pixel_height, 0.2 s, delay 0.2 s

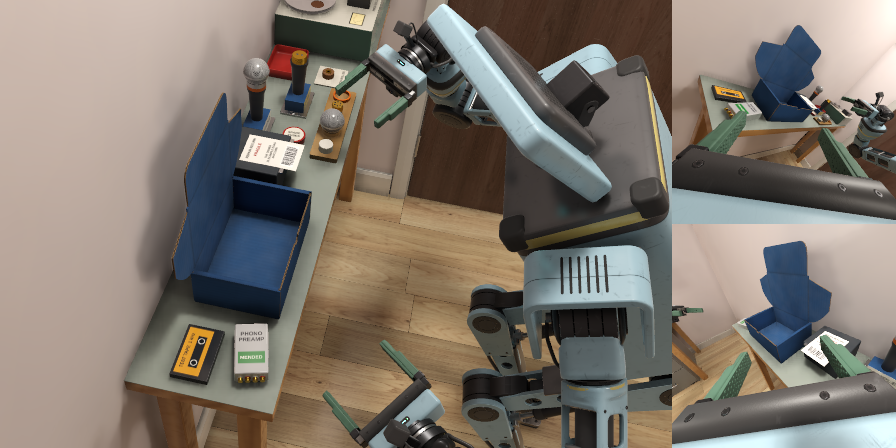R 112 888 1067, -71 30 -63, -68 -8 73, 96. L 105 946 532, -59 11 80, 73 -36 58, 100. Base. Camera 1093, 6 76 65, 100 -7 0

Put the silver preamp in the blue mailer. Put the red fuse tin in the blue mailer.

R344103178502535472492 L321330139482534505495 B500500500
